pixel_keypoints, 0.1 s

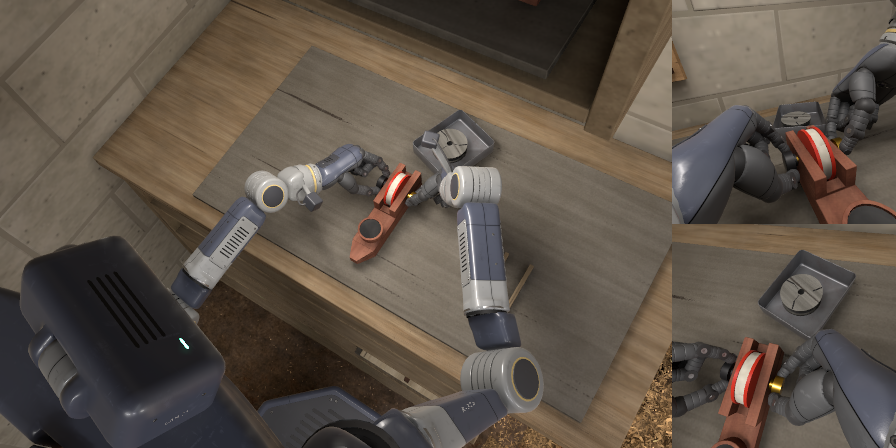R 157 -54 1240, -58 35 74, 56 -49 67, 10, tips 15 28 124, 16 62 125, 7 44 65, -10 41 58, -21 40 52. L 88 -87 1265, 76 33 56, -46 88 10, 13, tips 15 -27 124, 15 -64 125, 6 -45 63, -10 -42 57, -22 -41 52. Base. Camera 1165, -14 -43 -89

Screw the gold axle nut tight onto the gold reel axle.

R627414513576460502580455498t501512497i502487496m500501498r500500499l500501499 L493413504541441502545428500t501486497i502514496m500500500r500500500l500499499 B500500500
